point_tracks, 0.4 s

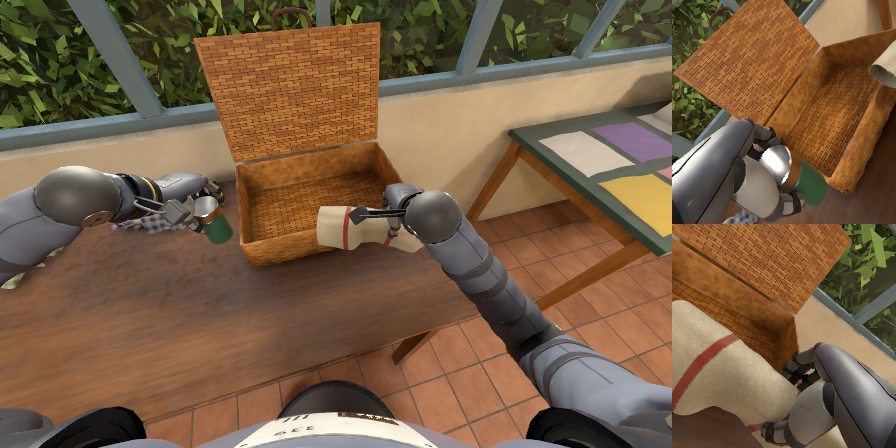R 122 -12 582, 1 47 88, 0 -88 47, 52, tips 15 8 124, 21 75 126, 4 75 126, -13 72 121, -28 69 109. L -258 -20 523, 4 50 86, -26 84 -48, 48, tips 15 -13 125, 21 -76 126, 4 -76 125, -13 -70 122, -27 -72 109. Base. Head 0 52. Camera 664, 0 -62 -79
0: (400.0, 186.6, 0.476)
1: (390.2, 232.2, 0.565)
2: (387.0, 204.4, 0.599)
3: (0.015, 0.008, 0.124)
4: (0.021, 0.075, 0.126)
5: (0.004, 0.075, 0.126)
6: (-0.013, 0.072, 0.121)
7: (-0.028, 0.069, 0.109)
10: (175.2, 174.5, 0.420)
11: (200.6, 227.5, 0.507)
12: (216.8, 200.3, 0.539)
13: (0.015, -0.013, 0.125)
14: (0.021, -0.076, 0.126)
15: (0.004, -0.076, 0.125)
16: (-0.013, -0.070, 0.122)
17: (-0.027, -0.072, 0.109)
base: (0.000, 0.000, 0.000)
head: (0.001, 0.907)

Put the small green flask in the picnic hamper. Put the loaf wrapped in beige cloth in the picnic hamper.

0: (400.1, 186.5, 0.475)
1: (389.9, 229.1, 0.568)
2: (387.4, 206.9, 0.595)
3: (0.016, 0.029, 0.122)
4: (0.020, 0.062, 0.123)
5: (0.004, 0.067, 0.124)
6: (-0.012, 0.070, 0.121)
10: (174.9, 174.1, 0.419)
11: (202.3, 224.1, 0.510)
12: (215.0, 202.8, 0.535)
13: (0.015, -0.032, 0.122)
14: (0.019, -0.066, 0.124)
15: (0.005, -0.069, 0.124)
base: (0.001, 0.000, 0.024)
